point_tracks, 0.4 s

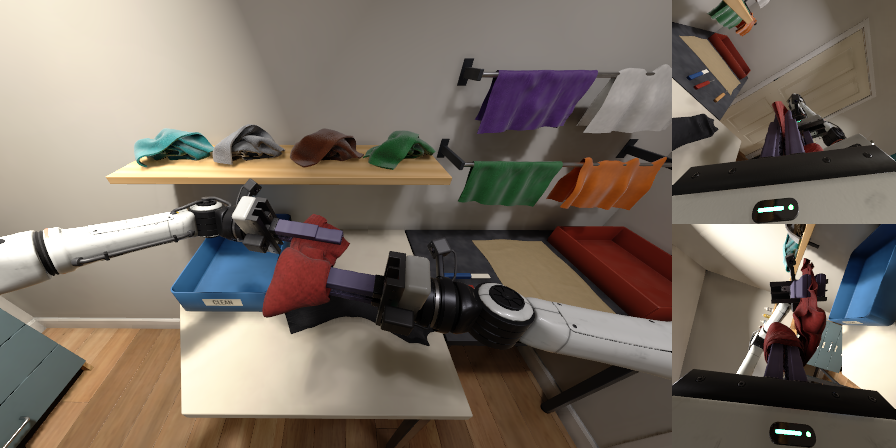R -52 75 328, -97 -15 19, 4 68 74, 4. L 0 27 398, 97 14 -18, -8 -52 -85, 5. Base. Head 0 38. Camera 576, 0 -79 -61
0: (382.2, 291.1, 0.305)
1: (298.0, 270.1, 0.319)
2: (300.5, 278.4, 0.337)
10: (272.4, 228.0, 0.419)
11: (334.2, 234.6, 0.387)
12: (335.3, 241.2, 0.408)
base: (0.000, 0.000, 0.000)
head: (-0.002, 0.659)

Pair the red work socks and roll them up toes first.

0: (382.1, 291.2, 0.305)
1: (297.9, 270.3, 0.319)
2: (300.4, 278.6, 0.337)
10: (267.4, 220.2, 0.400)
11: (331.4, 228.1, 0.366)
12: (333.5, 232.1, 0.390)
